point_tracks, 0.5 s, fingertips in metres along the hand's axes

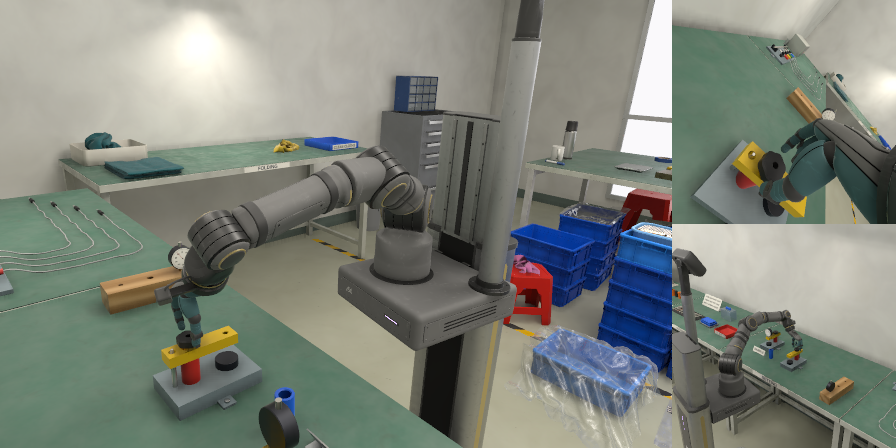R -236 172 746, -3 95 32, -62 -27 74, 30, tips 12 10 105, 13 69 105, 6 37 62. Base. Camera 1324, 3 -95 -32
0: (181.9, 261.7, 0.708)
1: (193.5, 337.9, 0.728)
2: (181.4, 324.2, 0.765)
3 thumb: (0.012, 0.010, 0.105)
4 index: (0.013, 0.069, 0.105)
5 middle: (0.006, 0.037, 0.062)
base: (0.000, 0.000, 0.000)

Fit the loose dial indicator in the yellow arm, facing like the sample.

0: (189.8, 215.8, 0.791)
1: (192.0, 287.0, 0.802)
2: (180.9, 276.9, 0.839)
4 index: (0.012, 0.069, 0.105)
5 middle: (0.006, 0.037, 0.061)
